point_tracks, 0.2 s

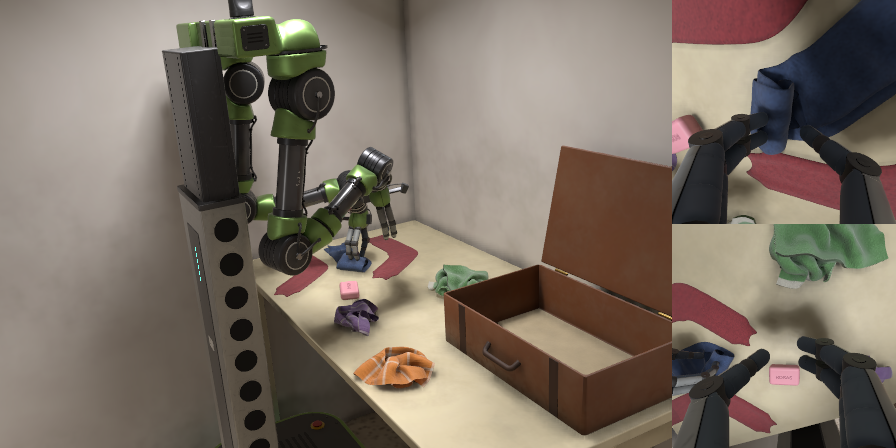R 147 19 1904, 24 89 38, 14 35 -92, 30, tips 0 -24 145, 12 23 146, -12 23 146. L 72 98 2154, -3 99 10, 48 -8 87, 34, tips 0 26 145, 12 -25 147, -12 -25 147. Base. Camera 815, -9 -95 -31
0: (377.4, 191.3, 1.859)
1: (384.8, 226.5, 1.927)
2: (388.6, 232.9, 1.881)
3: (0.000, -0.024, 0.145)
4: (0.012, 0.023, 0.146)
5: (-0.012, 0.023, 0.146)
10: (358.4, 216.4, 2.142)
11: (361.0, 252.5, 2.178)
12: (353.3, 254.4, 2.130)
13: (0.000, 0.026, 0.145)
14: (0.012, -0.025, 0.147)
15: (-0.012, -0.025, 0.147)
base: (0.000, 0.000, 0.000)

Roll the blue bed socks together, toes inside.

0: (377.4, 191.3, 1.859)
1: (384.8, 226.6, 1.927)
2: (388.6, 232.9, 1.881)
3: (0.000, -0.025, 0.146)
10: (355.1, 209.5, 2.117)
11: (359.9, 244.3, 2.166)
12: (352.4, 248.3, 2.119)
